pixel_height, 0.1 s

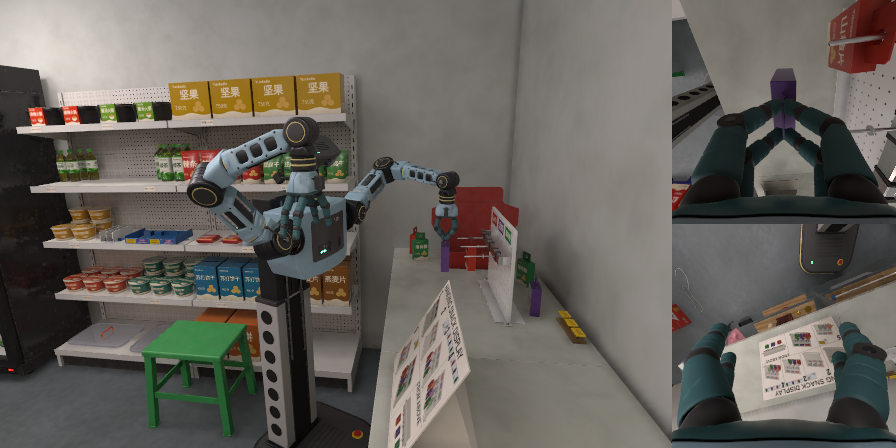R -79 239 918, 0 100 0, 54 0 84, 112, tips 19 -66 131, 19 66 131, -19 66 131, -19 -66 131. L 419 453 1515, 0 100 2, 95 1 -30, 0, tips 19 5 130, 19 -7 131, -19 -6 131, -19 6 130. Base. Camera 701, -1 25 97, 100 4 0

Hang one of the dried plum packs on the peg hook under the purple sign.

R306225462500500500500i500500500m500500500 L449240236498487500500t500485492i500524486m500522486r500480488 B500500500
